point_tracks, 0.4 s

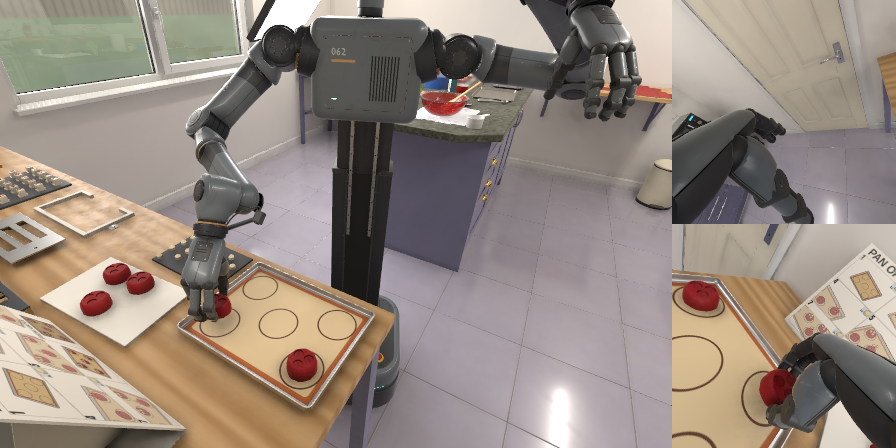R -242 161 713, -1 85 53, -17 52 -84, 45, tips 16 16 123, 26 78 124, 6 78 124, -13 41 60. L 385 -201 574, -3 85 53, -11 -53 84, 96, tips 17 13 122, 29 -106 123, 6 -107 125, -18 -107 121. Base. Camera 572, 2 -85 -53
0: (204.5, 255.1, 0.650)
1: (222.3, 291.6, 0.741)
2: (207.7, 314.6, 0.686)
3: (0.016, 0.016, 0.123)
4: (0.026, 0.078, 0.124)
5: (0.006, 0.078, 0.124)
6: (-0.013, 0.041, 0.060)
10: (604.4, 13.6, 0.510)
11: (549.8, 91.4, 0.623)
12: (598.1, 108.7, 0.526)
13: (0.017, 0.013, 0.122)
14: (0.029, -0.106, 0.123)
15: (0.006, -0.107, 0.125)
16: (-0.018, -0.107, 0.121)
base: (0.000, 0.000, 0.000)

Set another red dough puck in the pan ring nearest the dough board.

0: (206.7, 260.1, 0.656)
1: (223.0, 298.5, 0.740)
2: (211.9, 316.1, 0.698)
3: (0.017, 0.020, 0.123)
4: (0.026, 0.075, 0.124)
5: (0.006, 0.075, 0.124)
10: (603.9, 13.4, 0.511)
11: (549.5, 91.3, 0.623)
12: (597.6, 108.5, 0.526)
